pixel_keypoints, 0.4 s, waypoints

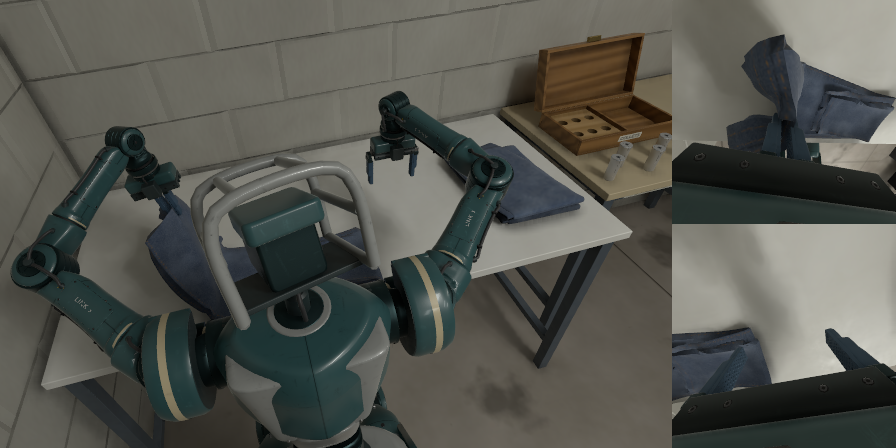R 155 -138 1157, 6 73 68, 97 -20 14, 110. L -402 -32 1024, 24 70 68, 95 -30 -2, 9. Base. Camera 1673, -7 -74 -67

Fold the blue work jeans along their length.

R555370500532432500575419500 L335402487360461488352464487 B500500500
